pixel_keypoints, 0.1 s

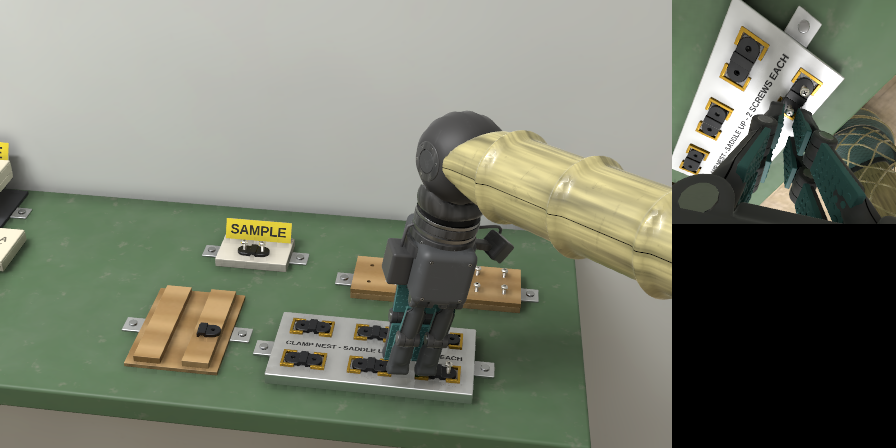R 79 134 1069, -17 85 50, 15 53 -84, 12. Camera 1533, 0 -84 -54

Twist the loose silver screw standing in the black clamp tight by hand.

R599544502568683492587707496
